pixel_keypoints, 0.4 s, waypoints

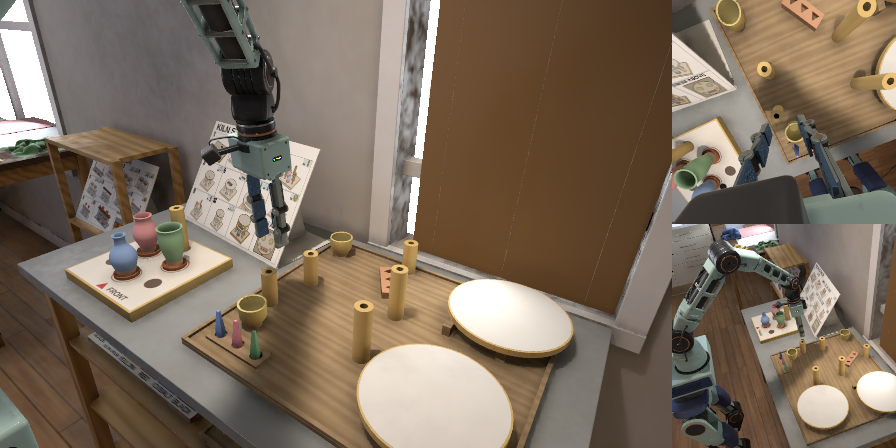R -121 12 784, 5 87 49, 71 32 -63, 46. Base. Camera 539, 2 -90 -44

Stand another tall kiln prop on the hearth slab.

R504452374489543379517565372 B500500500
